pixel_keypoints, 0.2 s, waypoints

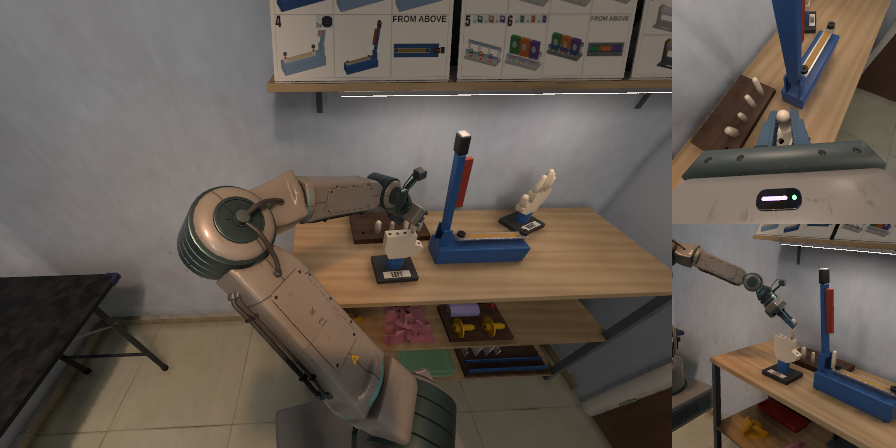R 234 -21 733, 60 23 77, 58 54 -61, 17. Base. Camera 704, 0 -75 -66

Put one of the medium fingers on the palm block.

R561474508576489500581494514 B500500500
